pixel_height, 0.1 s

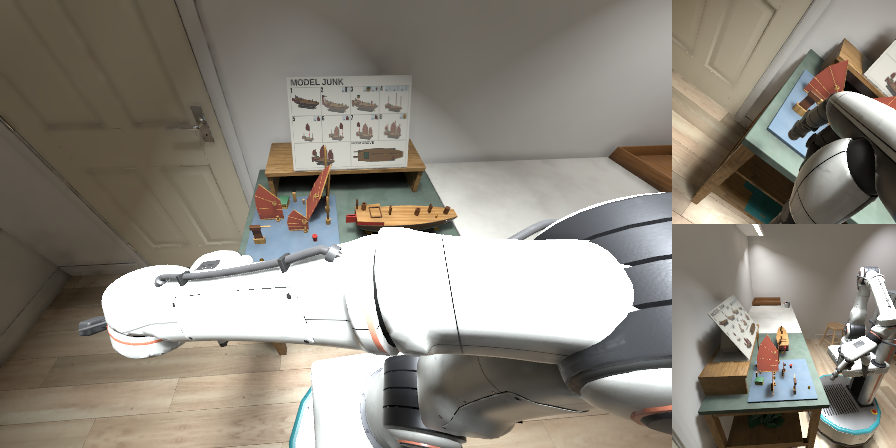R -246 529 250, 0 100 0, -14 0 99, 100, tips 21 -16 175, 22 148 176, 9 62 106, -14 56 96, -30 55 85. Base. Head -8 47. Camera 648, 0 73 68, 100 0 0

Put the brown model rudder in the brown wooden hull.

R229296121500500499486t500509501i500483502m500500500r500501498l500500500 B500500500
